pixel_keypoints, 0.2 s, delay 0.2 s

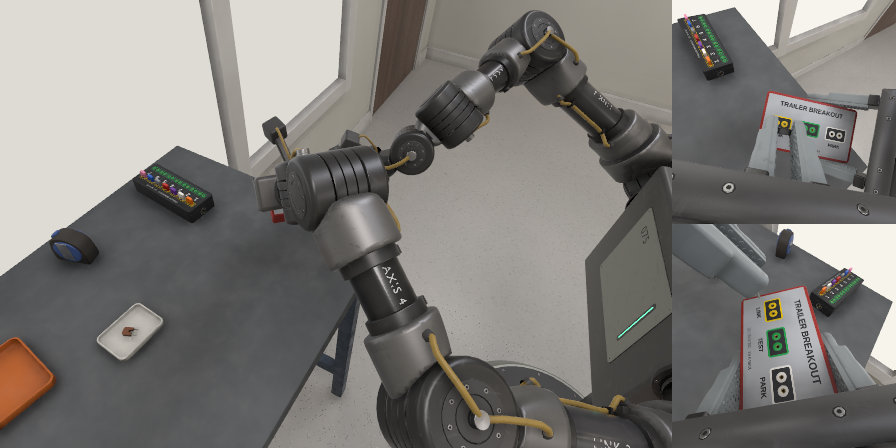R -55 -51 762, -87 35 34, -24 -92 31, 70. L -84 -59 688, -25 -9 96, 96 -18 24, 14. Camera 1524, 5 -68 -73

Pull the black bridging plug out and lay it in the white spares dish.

R528419500474486502465428497 L462446483456444484444447488
